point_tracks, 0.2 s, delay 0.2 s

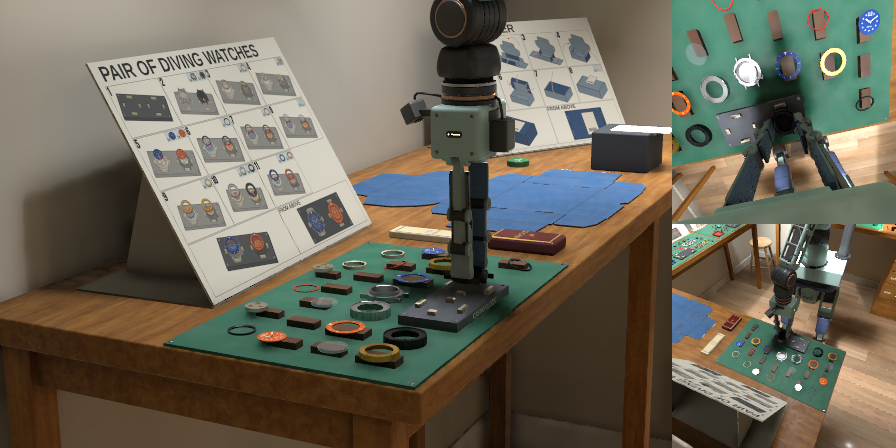R 159 37 1334, 3 97 23, 46 -22 86, 36. Base. Camera 399, -2 -97 -23
0: (468.2, 154.6, 1.307)
1: (460.1, 259.8, 1.310)
2: (476.7, 248.4, 1.359)
base: (0.000, 0.000, 0.000)

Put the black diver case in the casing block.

0: (468.5, 160.6, 1.308)
1: (461.3, 265.1, 1.313)
2: (476.3, 254.6, 1.357)
